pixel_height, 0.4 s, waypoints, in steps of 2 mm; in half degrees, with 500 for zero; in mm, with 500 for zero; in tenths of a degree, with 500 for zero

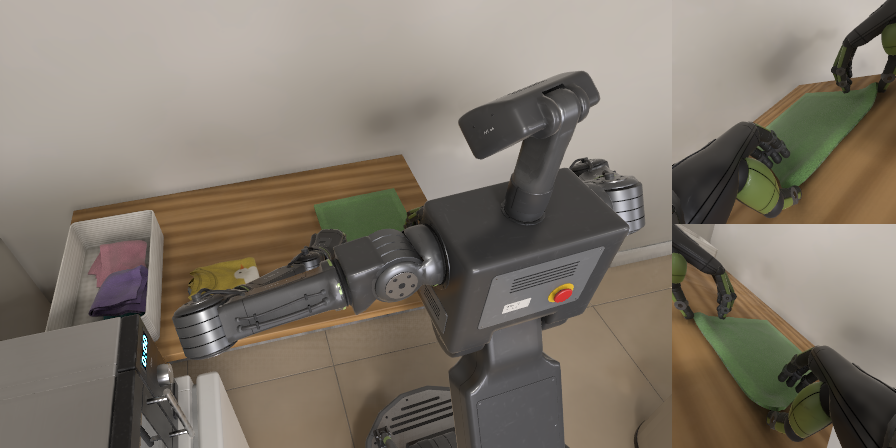R 181 936 888, -35 92 17, -64 -36 68, 41, tips 15 19 125, 21 75 126, 4 76 126, -13 73 122, -29 74 110. L -22 938 826, 18 92 34, -14 37 -92, 40, tips 15 -20 124, 21 -75 126, 4 -75 126, -13 -74 123, -29 -76 110. Base. Camera 1863, -2 71 71, 100 3 0

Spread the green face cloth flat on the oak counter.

R418236465496499497503t500498500i500502499m500502500r501504499l502505498 L339257463495500501506t499504499i500499500m500498500r500497499l501497499 B500500500
